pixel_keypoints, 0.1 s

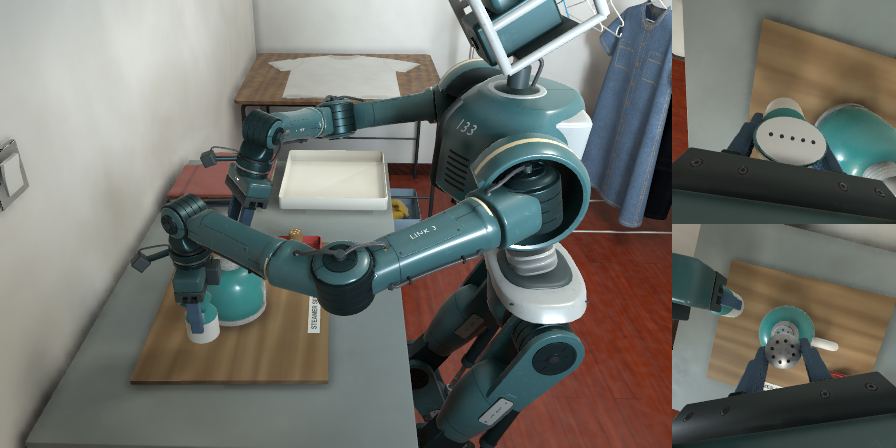R -197 11 1135, -30 89 35, -46 -45 76, 43. L -246 164 1048, 0 85 53, -2 -53 85, 57. Base. Camera 794, 0 -86 -52

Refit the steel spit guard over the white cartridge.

R408435501397526504388507498 L356550498367613494361650502 B500500500
